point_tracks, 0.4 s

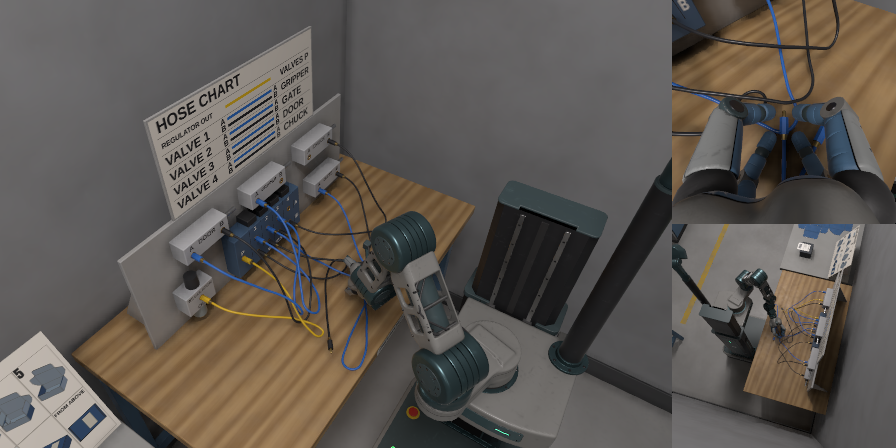R 75 138 1466, -10 -9 99, 74 65 13, 38, tips 0 -28 157, 28 0 157, 0 29 157, -29 0 157. Base. Camera 1146, 1 -73 -69
0: (367.2, 278.6, 1.347)
1: (353.2, 264.0, 1.462)
2: (367.9, 276.8, 1.470)
3: (0.000, -0.028, 0.157)
4: (0.028, 0.000, 0.157)
5: (0.000, 0.029, 0.157)
6: (-0.029, 0.000, 0.157)
base: (0.000, 0.000, 0.000)

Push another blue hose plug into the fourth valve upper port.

0: (366.5, 281.0, 1.359)
1: (352.7, 265.7, 1.473)
2: (367.2, 278.3, 1.481)
4: (0.027, 0.000, 0.157)
6: (-0.028, 0.000, 0.157)
